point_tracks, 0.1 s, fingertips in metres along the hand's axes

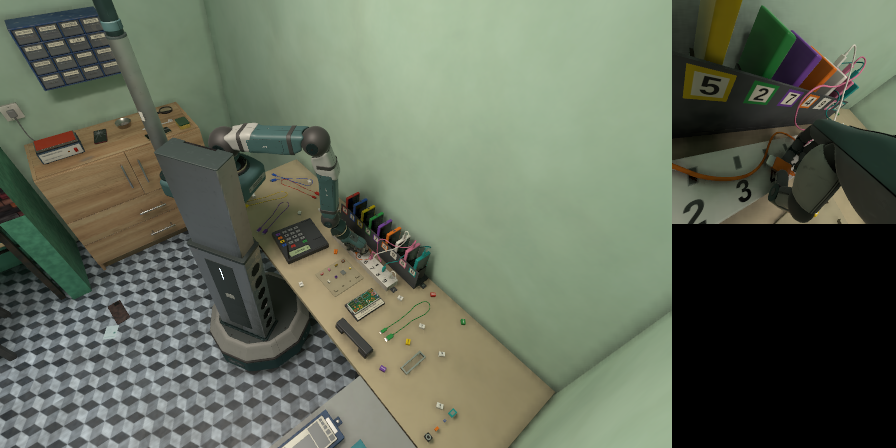R 90 126 1560, 0 64 77, 95 24 -20, 4, tips 17 34 105, 18 61 108, 6 44 68. Base. Camera 1249, 1 -69 -73
0: (356.5, 235.0, 1.468)
1: (352.7, 250.9, 1.562)
2: (357.9, 252.3, 1.558)
3 thumb: (0.017, 0.034, 0.105)
4 index: (0.018, 0.061, 0.108)
5 middle: (0.006, 0.044, 0.068)
base: (0.000, 0.000, 0.000)

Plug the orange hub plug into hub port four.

0: (354.4, 234.9, 1.471)
1: (353.0, 251.4, 1.564)
2: (357.7, 252.4, 1.558)
3 thumb: (0.018, 0.034, 0.105)
4 index: (0.018, 0.058, 0.107)
